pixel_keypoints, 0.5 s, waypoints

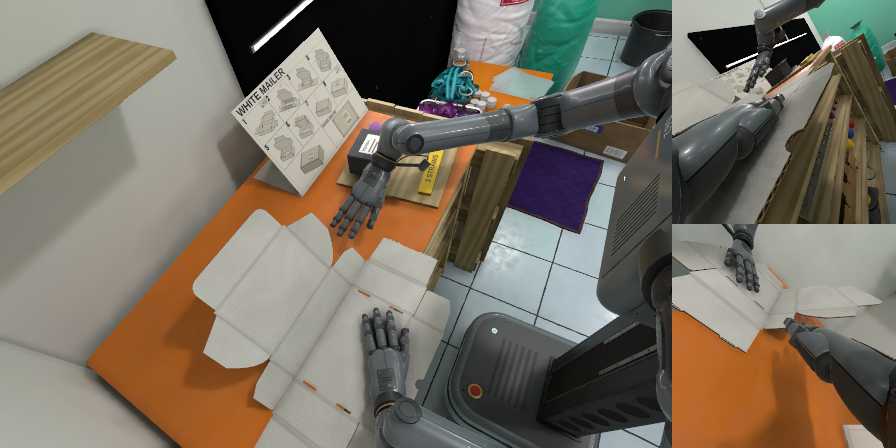R 83 -23 922, -6 62 78, -62 59 -52, 29, tips 57 103 74, 33 144 96, 6 153 102, -22 145 97. L 124 302 791, 12 17 98, 18 96 -19, 28, tips 58 -103 74, 33 -142 97, 6 -153 101, -22 -145 96. Camera 1641, -14 -57 -81

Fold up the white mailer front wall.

R573448467569495460559507466i500500499m500500500r500501499 L550707453554712454549682458i499504504m500511511r501512511
